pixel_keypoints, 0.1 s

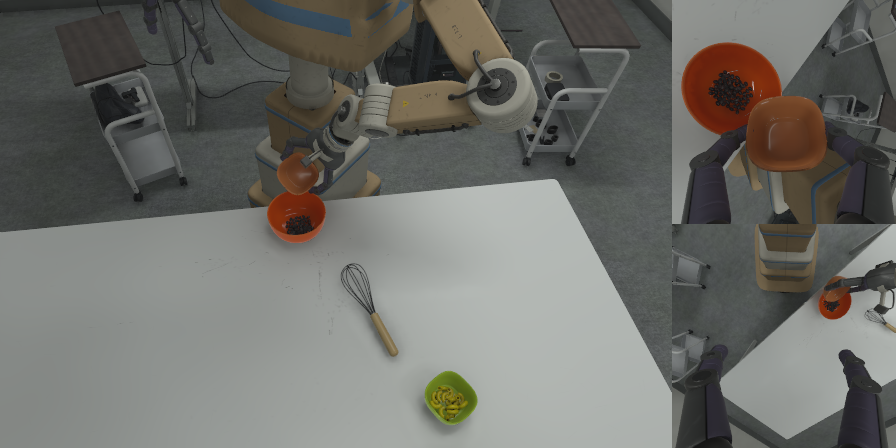R -278 -324 844, 0 59 80, 79 49 -36, 126, tips 0 -74 146, 0 74 147. L -80 -112 1063, -52 37 77, -65 -75 -8, 76, tips 0 49 146, 0 -43 147. Camera 914, 0 -60 -80

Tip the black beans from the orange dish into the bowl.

R323132500317205500372249500 L494381502454405501477447492t500487500i500521498
